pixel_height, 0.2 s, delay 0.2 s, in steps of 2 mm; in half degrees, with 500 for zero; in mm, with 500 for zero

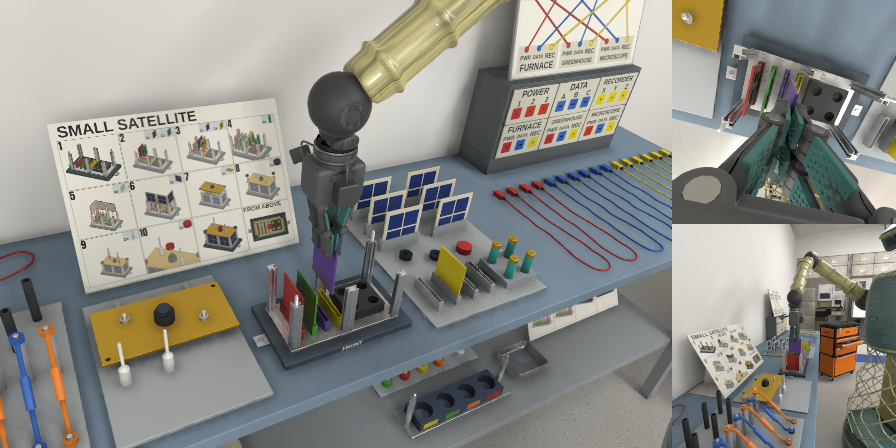R 33 530 706, 0 100 0, 88 0 48, 2. Camera 1518, 5 57 82, 100 -9 0

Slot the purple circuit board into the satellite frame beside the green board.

R322262471500500501498
